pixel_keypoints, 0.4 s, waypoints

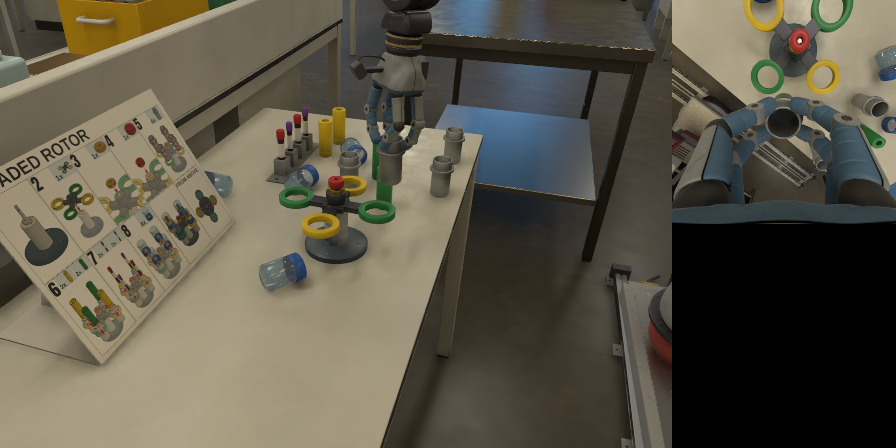R 94 -148 989, -9 87 48, -45 -47 76, 12, tips 19 -14 144, 18 14 144, -18 20 145, -18 -21 145. Base. Camera 601, 0 -85 -52

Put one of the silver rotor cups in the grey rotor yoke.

R545300463545405475539399466t499510496i500484493m500480492r500522492 B500500500
